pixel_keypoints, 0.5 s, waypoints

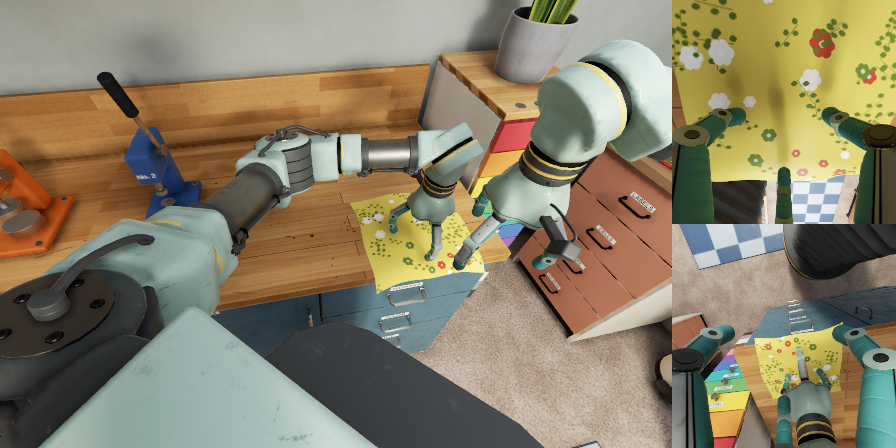R 245 30 461, 1 62 79, -87 -38 31, 120, tips 0 -69 147, 59 34 147, -59 34 147. L 191 24 680, -1 62 78, 74 -52 42, 97, tips 0 55 146, 47 -29 147, -51 -30 147. Camera 1375, 1 -65 -76

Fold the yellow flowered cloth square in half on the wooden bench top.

R697480545690537600625526529t500513500i482489500m518489500 L598474371592496401563536423t500489500i495504500m513507500
